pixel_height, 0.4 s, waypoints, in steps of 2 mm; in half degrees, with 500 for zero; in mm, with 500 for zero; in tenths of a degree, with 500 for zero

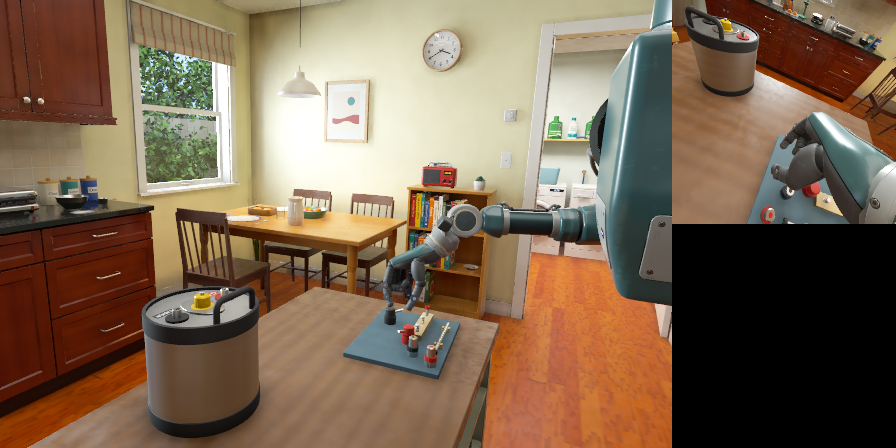R 145 336 869, -15 95 -28, -90 -1 44, 15, tips 15 26 124, 15 67 125, 6 44 74, -10 40 66, -21 39 60. Base. Camera 1310, 0 19 98, 100 -2 0

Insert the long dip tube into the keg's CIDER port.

R439334442498498501501t500500500i500501500m500500500r500500500l500500500 B500500500
